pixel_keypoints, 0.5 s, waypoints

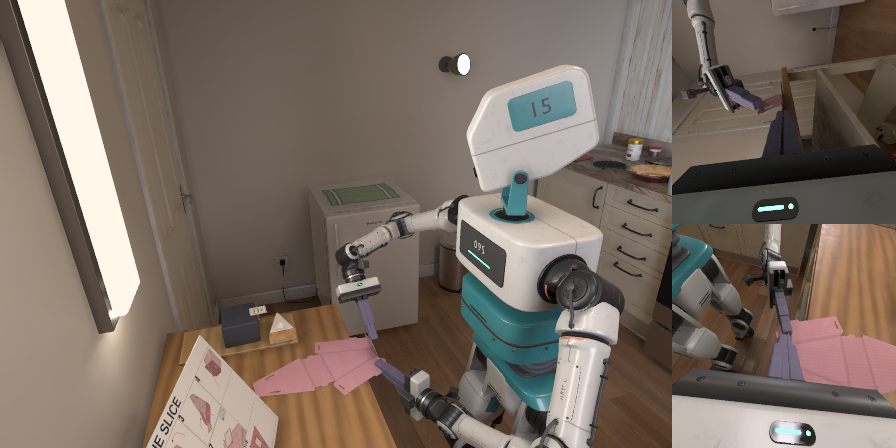R 109 328 1245, 28 89 -35, -94 18 -29, 0. L 127 405 1214, -60 -27 76, 7 92 38, 1. Base. Camera 846, -6 -92 -38

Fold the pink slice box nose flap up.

R525607501541662502532666500 L572744499543711499543707502 B500500500
